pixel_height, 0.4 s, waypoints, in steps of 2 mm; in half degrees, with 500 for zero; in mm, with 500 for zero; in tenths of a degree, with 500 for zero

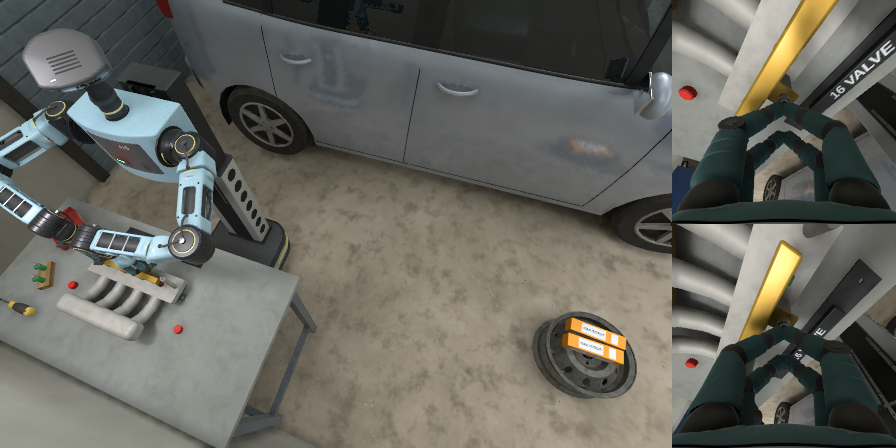R -834 994 452, 19 98 3, -17 0 99, 0, tips 18 -5 130, 19 5 130, -19 5 130, -19 -5 130. L -692 994 400, 19 98 5, -26 0 97, 0, tips 18 5 130, 19 -5 130, -19 -5 130, -19 5 130. Base. Camera 1950, -6 88 47, 100 6 0

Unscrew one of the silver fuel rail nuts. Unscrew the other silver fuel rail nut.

R111246476502372499500t500517492i500476486m500477485r500523485 L146260475501372500500t500484492i500525486m500524486r500476486 B500500500
